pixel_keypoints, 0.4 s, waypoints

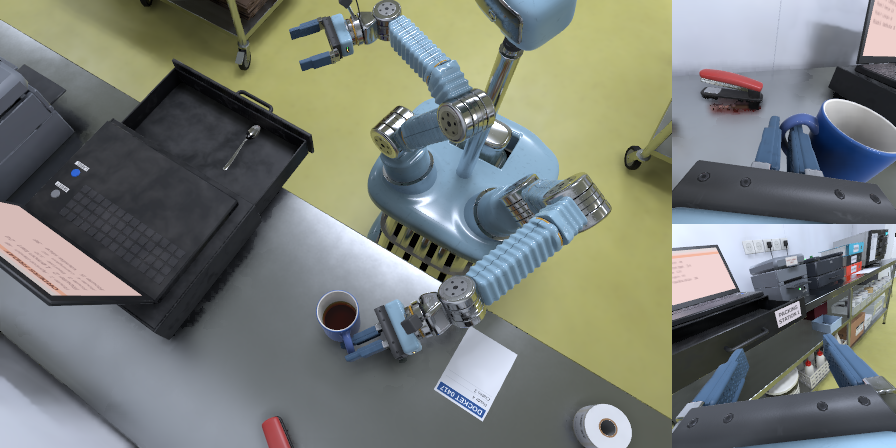R -88 -426 1230, -95 30 1, -27 -87 41, 94. L 27 235 940, -89 43 13, -35 -85 39, 14. Camera 1037, -4 -40 -92

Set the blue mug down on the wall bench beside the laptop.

R510215500469264500458213500 L516636513456659513459675519
